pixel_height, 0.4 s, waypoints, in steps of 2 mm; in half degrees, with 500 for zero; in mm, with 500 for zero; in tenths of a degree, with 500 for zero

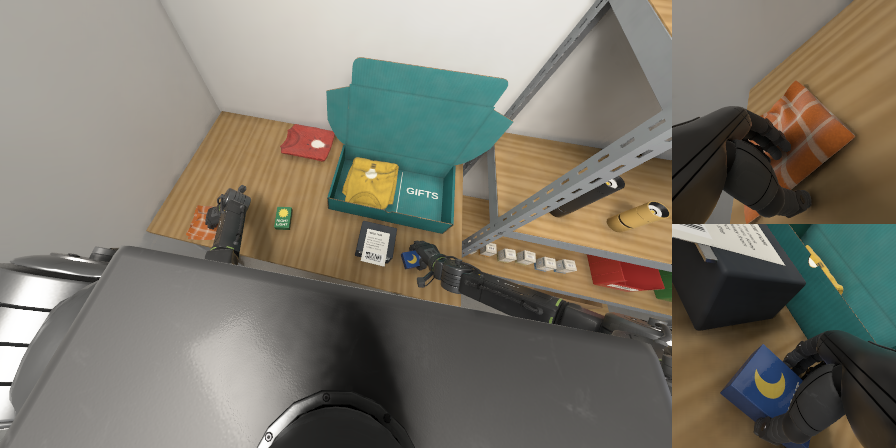R 276 756 205, 0 100 1, -21 -1 98, 50, tips 14 9 104, 18 71 105, 3 71 105, -11 71 102, -23 69 91. L -419 760 351, -10 99 0, 99 10 -2, 43, tips 12 -12 105, 18 -67 105, 3 -67 106, -11 -67 102, -23 -69 92. Base. Camera 1575, 0 91 41, 100 0 0

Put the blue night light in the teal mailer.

R415258409500500500486t499517498i500491499m500494499r500499500l500499500 L223220406500500497499t500501500i500500500m500499500r500499500 B500500500
